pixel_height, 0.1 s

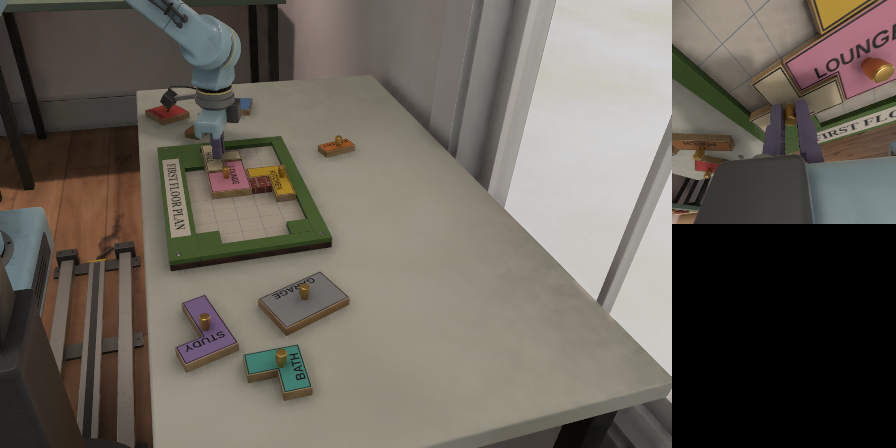R -200 493 958, 0 100 -1, -4 -1 -100, 12. Base. Camera 537, 2 57 82, 100 -4 0

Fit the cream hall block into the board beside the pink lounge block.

R218149040500500500489 B500500500
